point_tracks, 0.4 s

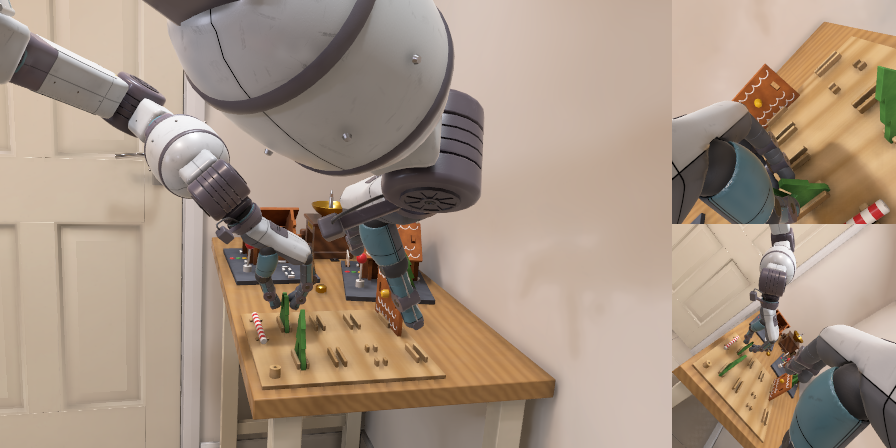R 58 59 748, 17 78 61, -35 -53 77, 119, tips 21 -14 152, 30 130 154, 6 130 155. L -97 142 1215, -5 90 44, -97 6 -22, 15, tips 22 -40 153, 30 -75 154, 6 -75 154. Base. Camera 480, 6 -97 -22
0: (370.5, 190.9, 0.675)
1: (410.3, 311.6, 0.694)
2: (361.7, 241.1, 0.802)
3: (0.021, -0.014, 0.152)
4: (0.030, 0.130, 0.154)
5: (0.006, 0.130, 0.155)
10: (285.2, 242.3, 1.162)
11: (275.0, 298.7, 1.211)
12: (293.1, 297.2, 1.219)
13: (0.022, -0.040, 0.153)
14: (0.030, -0.075, 0.154)
15: (0.006, -0.075, 0.154)
base: (0.000, 0.000, 0.000)

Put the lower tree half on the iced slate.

0: (370.5, 190.8, 0.675)
1: (410.3, 311.6, 0.694)
2: (361.7, 241.1, 0.802)
10: (285.2, 242.2, 1.162)
11: (277.9, 298.4, 1.212)
12: (290.3, 297.4, 1.218)
13: (0.022, -0.045, 0.153)
14: (0.030, -0.069, 0.154)
15: (0.006, -0.067, 0.154)
